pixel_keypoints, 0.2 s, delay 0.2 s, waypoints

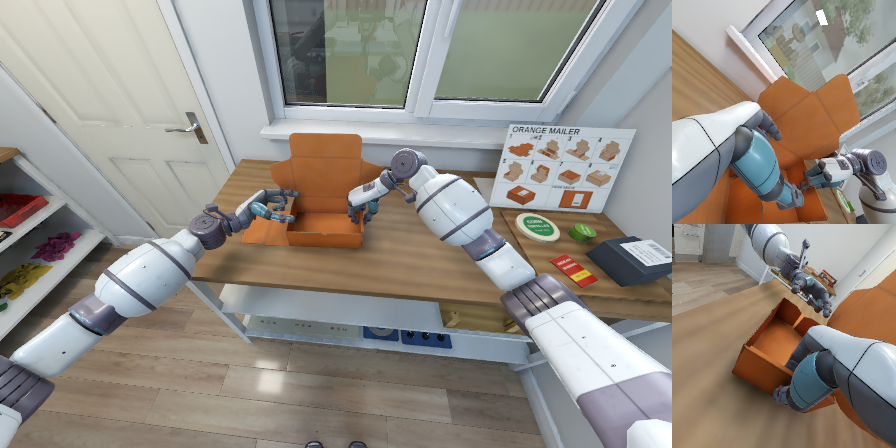R 81 -14 786, -4 65 76, -100 -6 0, 0, tips 21 40 153, 25 66 153, 9 56 73. L -143 -59 723, 100 8 5, -2 73 -68, 64, tips 21 -1 154, 21 -115 155, 8 -54 93. Base. Head 0 48. Camera 622, 0 -67 -74

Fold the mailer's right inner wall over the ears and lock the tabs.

R528455508524494504521493504t501511497i500499500m500500506 L419467505454483511457460501t500500500i500500500m500500500 B500500500
